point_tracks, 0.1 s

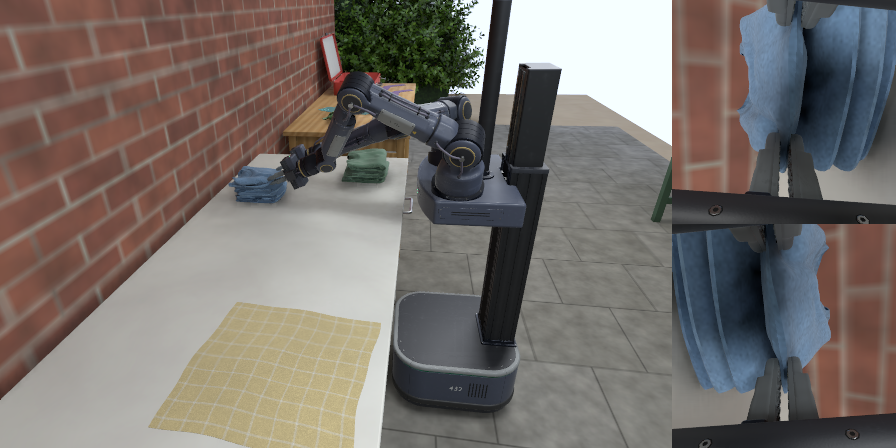R -210 -204 1655, -90 34 29, -43 -84 -35, 6. L -229 -157 1565, -87 28 40, 42 84 35, 6. Base. Camera 1457, -3 -89 -46
0: (307.4, 157.3, 1.621)
1: (281.2, 172.3, 1.660)
2: (278.0, 166.3, 1.651)
10: (299.3, 168.4, 1.517)
11: (273.0, 182.5, 1.569)
12: (269.5, 176.1, 1.560)
base: (0.000, 0.000, 0.000)

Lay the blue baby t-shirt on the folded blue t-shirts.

0: (308.6, 157.1, 1.623)
1: (282.1, 171.4, 1.660)
2: (279.6, 166.8, 1.653)
10: (300.6, 168.4, 1.518)
11: (273.7, 181.6, 1.569)
12: (271.1, 176.7, 1.562)
